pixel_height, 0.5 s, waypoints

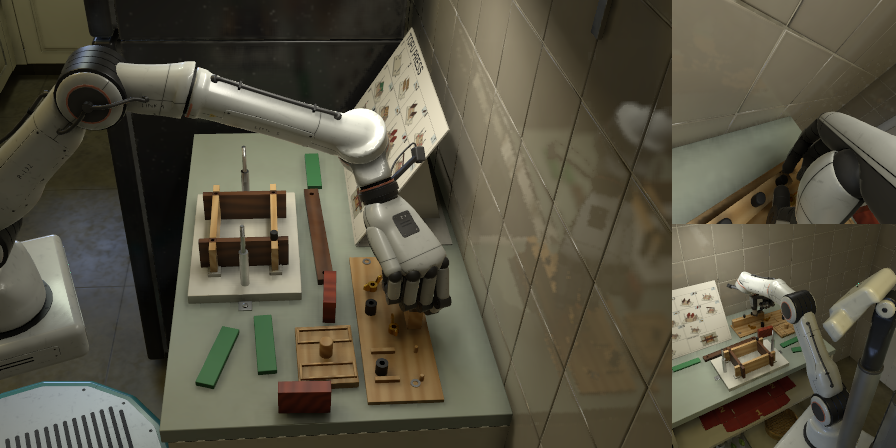R 161 899 917, 2 100 -4, 57 -4 -82, 8, tips 24 45 154, 25 88 157, 9 61 105, -14 57 94, -30 56 85. Base. Camera 950, 2 62 78, 100 -3 0

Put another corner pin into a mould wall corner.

R412303048500500500494t500505501i500495500m500500500l500500500
